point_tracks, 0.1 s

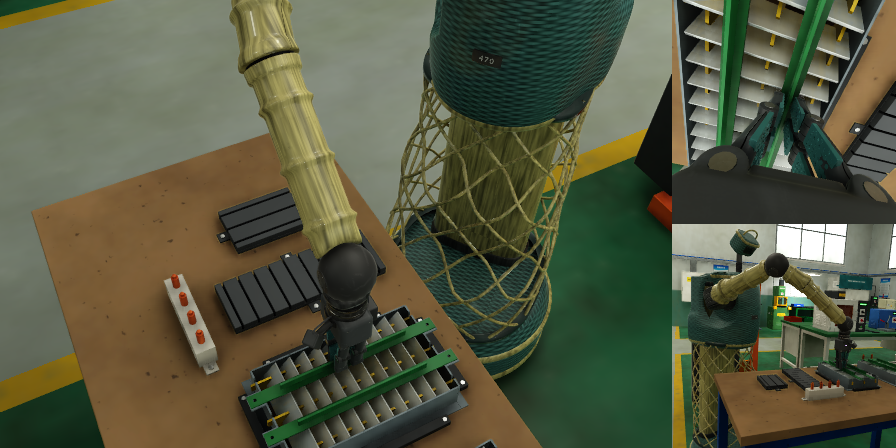R 16 221 1246, 0 65 76, -45 -68 58, 12. Base. Camera 1166, 0 -65 -76
0: (345.3, 313.8, 1.155)
1: (348.8, 360.9, 1.237)
2: (340.2, 346.2, 1.256)
base: (0.000, 0.000, 0.000)

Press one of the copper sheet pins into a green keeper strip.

0: (345.1, 310.8, 1.149)
1: (348.7, 358.3, 1.230)
2: (340.0, 343.5, 1.249)
